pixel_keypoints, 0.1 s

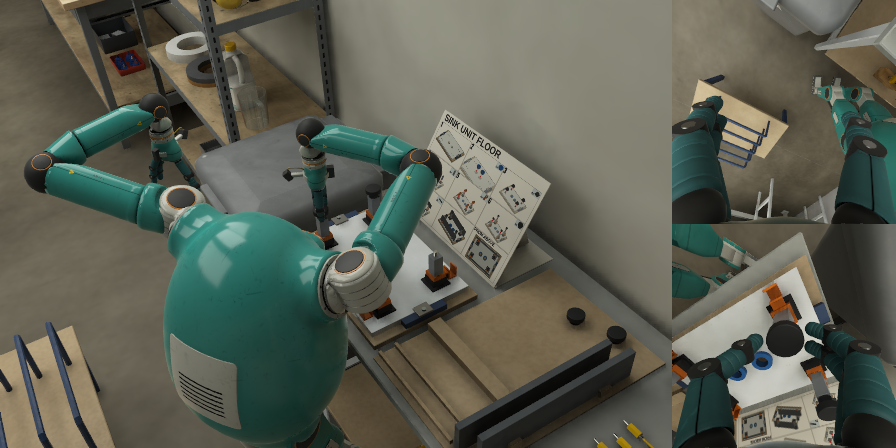R -40 -39 1848, 9 76 64, -6 -64 77, 46, tips 0 -32 145, 12 31 147, -12 31 147. L -424 -105 1885, 9 76 64, 84 29 -47, 126, tips 0 75 145, 12 -74 147, -12 -74 147. Base. Camera 2158, -9 -76 -64

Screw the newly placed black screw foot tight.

R479421500490485503478469497t500502500i500498500m500498500 L330383500 B500500500
